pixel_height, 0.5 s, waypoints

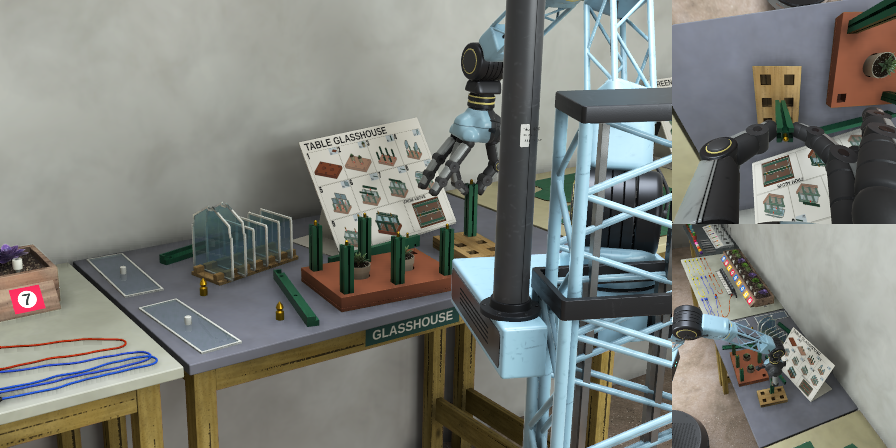R 301 626 2222, -8 100 -2, -93 -8 -36, 13, tips 0 -19 175, 30 108 170, 0 18 177, -30 105 171. Base. Camera 792, 0 31 95, 100 1 0

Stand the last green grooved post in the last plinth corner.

R424191167499491500487t500531484i500496503m500452470r500492504 B500500500
